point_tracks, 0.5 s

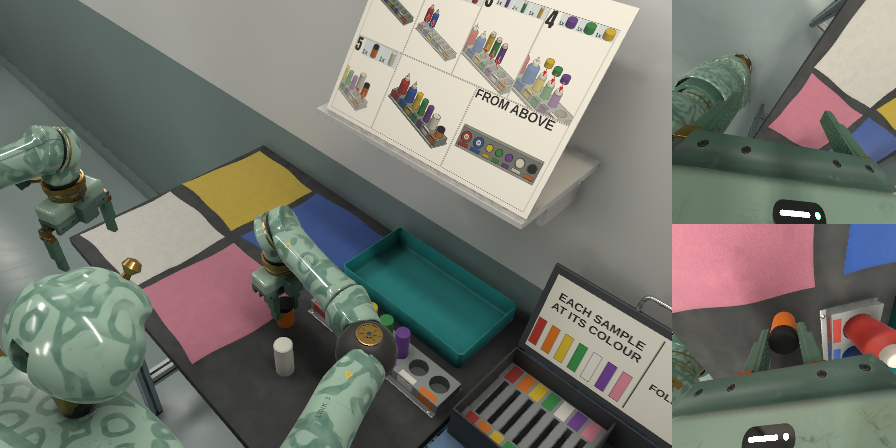R -103 169 1170, -1 76 66, 74 -44 51, 35. L -462 37 1080, 0 76 65, 47 -58 67, 110. Base. Camera 962, 0 -75 -66
0: (280.4, 264.5, 1.091)
1: (272.9, 313.8, 1.156)
2: (294.3, 299.7, 1.184)
10: (67.0, 192.0, 1.001)
11: (112.1, 222.7, 1.123)
12: (59.4, 265.0, 1.036)
base: (0.000, 0.000, 0.000)

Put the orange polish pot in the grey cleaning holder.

0: (307.9, 265.8, 1.033)
1: (299.5, 316.8, 1.099)
2: (319.4, 303.3, 1.125)
10: (66.9, 192.0, 1.001)
11: (112.0, 222.8, 1.123)
12: (59.3, 265.0, 1.036)
